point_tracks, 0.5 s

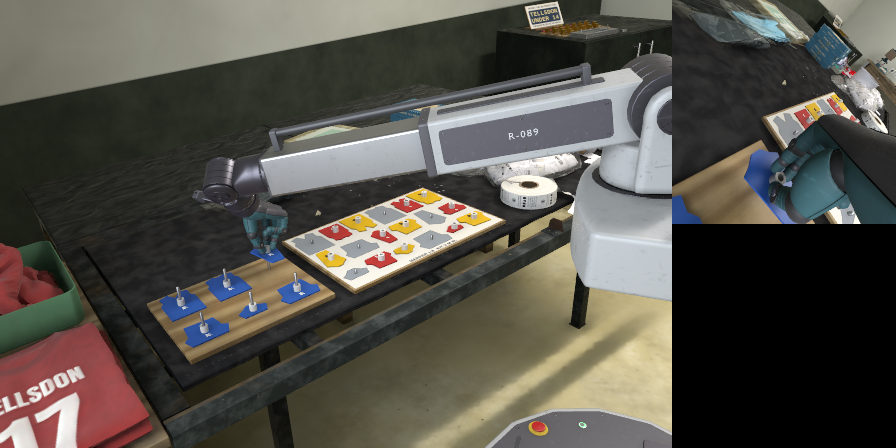R -155 48 1267, 8 90 44, 51 -41 75, 7, tips 15 36 122, 23 58 122, 6 58 123, -8 29 70, -17 31 61. Base. Camera 662, -8 -89 -44
0: (257.3, 195.0, 1.215)
1: (261.2, 247.6, 1.257)
2: (268.7, 242.1, 1.277)
3: (0.015, 0.036, 0.122)
4: (0.023, 0.058, 0.122)
5: (0.006, 0.058, 0.123)
6: (-0.008, 0.029, 0.070)
7: (-0.017, 0.031, 0.061)
base: (0.000, 0.000, 0.000)

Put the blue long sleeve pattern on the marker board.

0: (286.8, 176.1, 1.231)
1: (293.0, 227.9, 1.275)
2: (293.8, 224.0, 1.293)
3: (0.016, 0.043, 0.120)
4: (0.023, 0.054, 0.121)
5: (0.006, 0.055, 0.122)
6: (-0.008, 0.029, 0.066)
7: (-0.017, 0.031, 0.060)
base: (0.000, 0.000, 0.001)
